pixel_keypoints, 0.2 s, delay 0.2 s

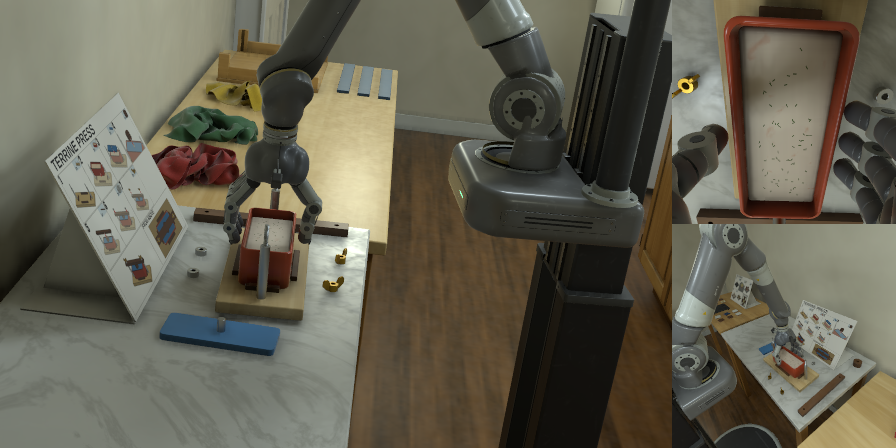R -119 8 1841, -12 89 45, -99 -11 -4, 102, tips 0 -64 176, 30 61 178, 0 61 178, -30 62 179. Base. Camera 1654, 11 -92 -38

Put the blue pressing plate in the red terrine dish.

R442393495470490495401479495t500499500i500500500m500500501r500500500 B500500500
